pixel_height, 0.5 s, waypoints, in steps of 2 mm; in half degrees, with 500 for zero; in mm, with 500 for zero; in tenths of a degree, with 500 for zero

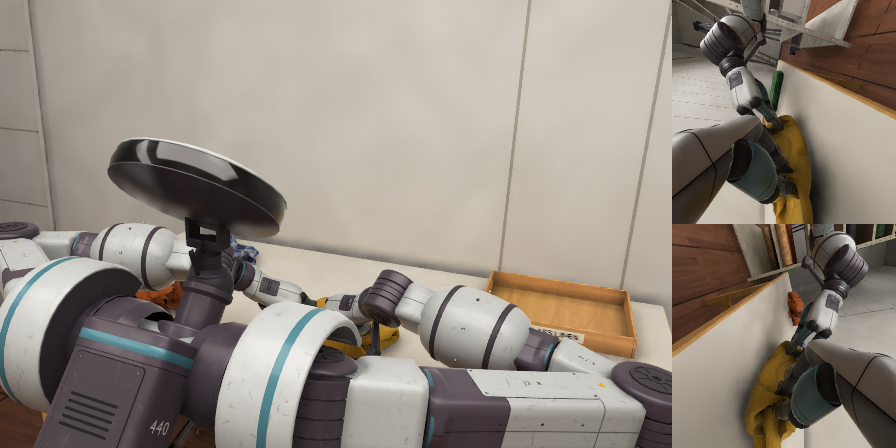R 56 620 1212, 25 70 66, -89 -10 44, 0, tips 20 45 154, 31 63 155, 5 64 154. L -70 619 1268, 33 70 63, -92 10 37, 0, tips 21 -43 155, 29 -63 155, 5 -63 155. Base. Camera 1487, 1 30 96, 100 -3 0

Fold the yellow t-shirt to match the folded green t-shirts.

R352335429500500500500t504523492i498486494m501494497 L296323428500500500500t502476492i499516494m501506497 B500500500
